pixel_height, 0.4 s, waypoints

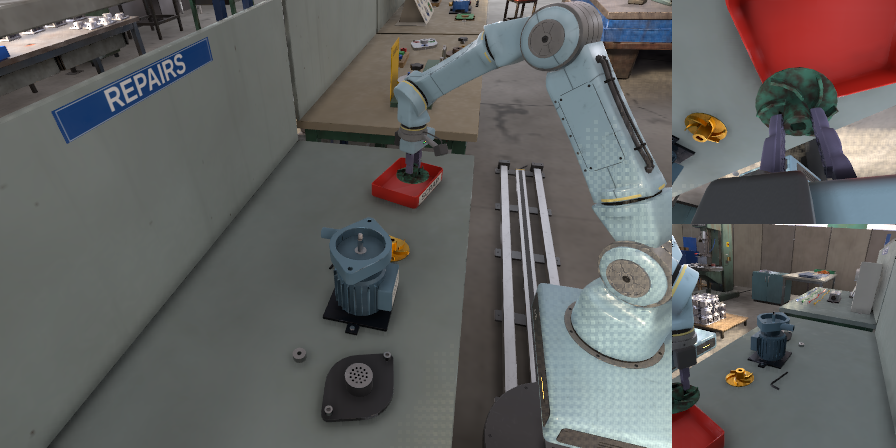R 162 539 931, 0 100 -1, 65 1 76, 25. Camera 648, -3 61 79, 100 6 0

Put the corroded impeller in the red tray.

R412166099501503499486
